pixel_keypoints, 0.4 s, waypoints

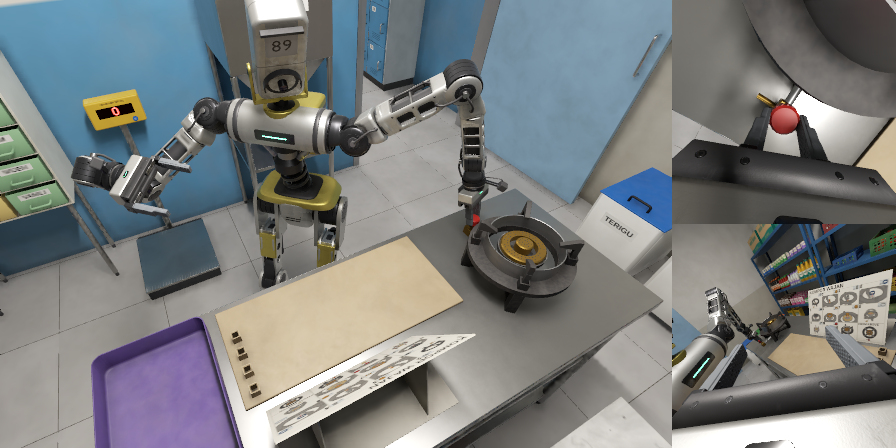R -363 -77 843, 98 21 -8, -22 86 -46, 110. L 454 -19 1241, 19 81 56, -68 52 -52, 36. Base. Camera 946, -1 -70 -71

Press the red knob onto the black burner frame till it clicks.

R290432500 L635450511632498518635493503 B500500500
